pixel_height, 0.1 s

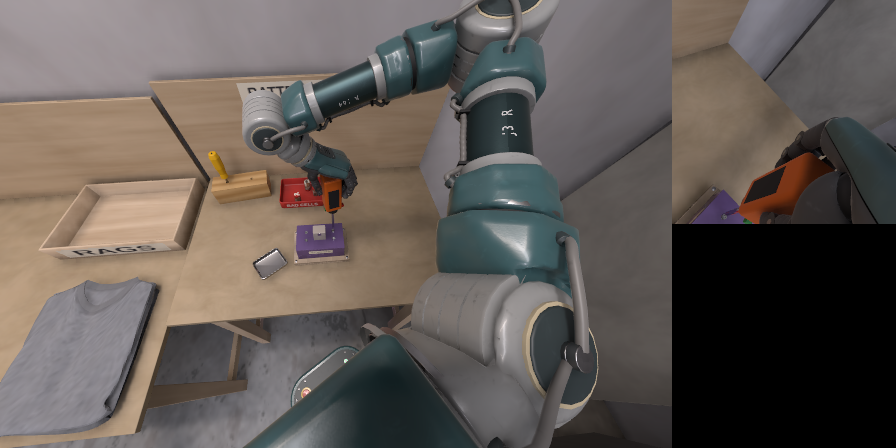R -13 396 368, 0 100 0, 95 0 32, 36, tips 15 21 124, 20 72 125, 4 72 125, -13 71 122, -28 68 109. Base. Head -35 56. Camera 651, 0 83 55, 100 0 0

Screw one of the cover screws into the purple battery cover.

R330188253500500500485t501542483i500475492m500486496r501493498l500500500 B500500500 E501500
